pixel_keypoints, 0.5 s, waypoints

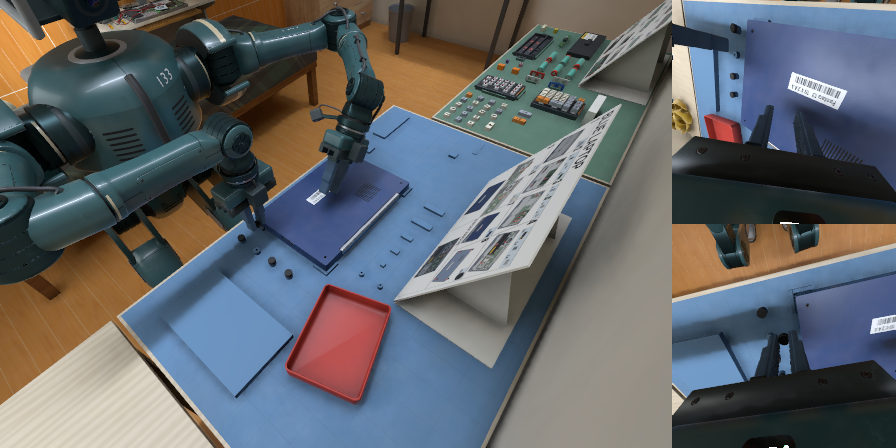R -165 -6 711, 4 65 76, 63 -61 49, 14. L -13 -79 759, -34 87 35, 54 -12 83, 30. Base. Camera 594, -3 -65 -76

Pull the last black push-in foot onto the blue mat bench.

R401457481413525488421515478 L545323568530400562521398566 B500500500
